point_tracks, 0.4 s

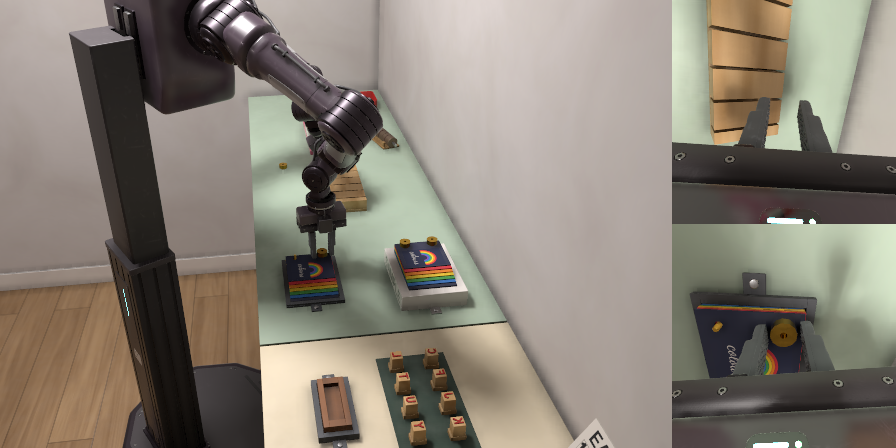R -33 66 1597, 1 86 51, 96 -15 22, 33. L 25 -177 1847, 48 60 64, 85 -51 -16, 28. Base. Camera 913, -2 -86 -51
0: (320.0, 206.9, 1.536)
1: (310.7, 251.7, 1.591)
2: (331.8, 248.3, 1.603)
10: (323.0, 130.2, 1.770)
11: (351.2, 155.3, 1.843)
12: (336.7, 164.1, 1.851)
base: (0.000, 0.000, 0.000)

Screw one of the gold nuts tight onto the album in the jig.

0: (320.6, 206.6, 1.537)
1: (317.2, 255.4, 1.577)
2: (326.2, 244.4, 1.618)
10: (322.9, 130.3, 1.769)
11: (351.1, 155.3, 1.843)
12: (336.6, 164.2, 1.850)
